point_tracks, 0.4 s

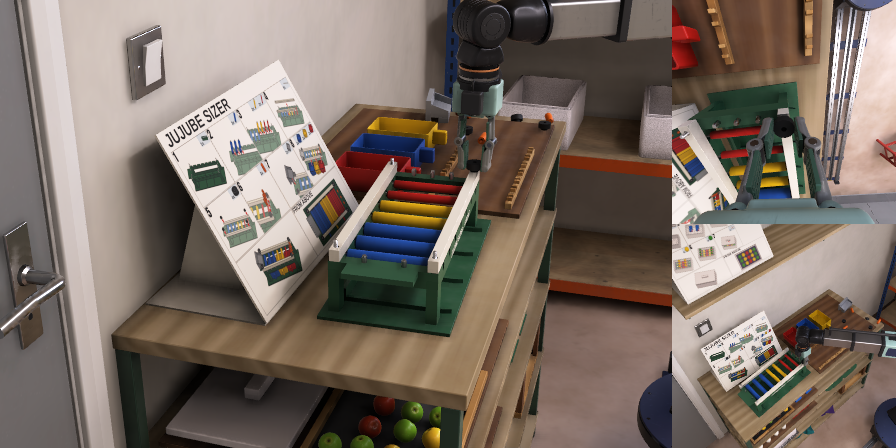R 229 -106 1593, 1 91 40, 93 14 -34, 25. Base. Camera 1526, -1 -91 -41
0: (477.1, 88.5, 1.545)
1: (460.2, 157.3, 1.601)
2: (487.1, 160.5, 1.586)
base: (0.000, 0.000, 0.000)

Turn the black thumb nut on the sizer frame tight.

0: (477.1, 89.1, 1.545)
1: (461.3, 154.1, 1.618)
2: (485.6, 164.7, 1.571)
